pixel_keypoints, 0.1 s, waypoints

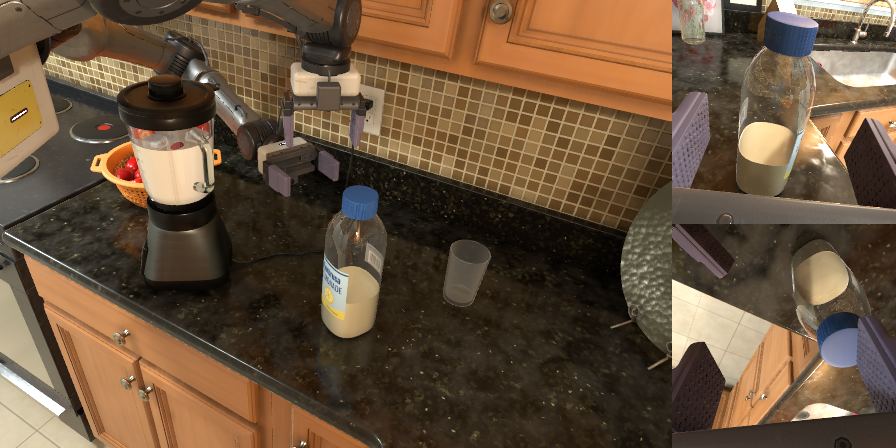R -21 -138 754, -6 82 57, 99 -4 17, 92. L -47 -84 868, 60 49 -63, -80 31 -52, 94. Base. Camera 1580, 6 -82 -57

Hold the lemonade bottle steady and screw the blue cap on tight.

done
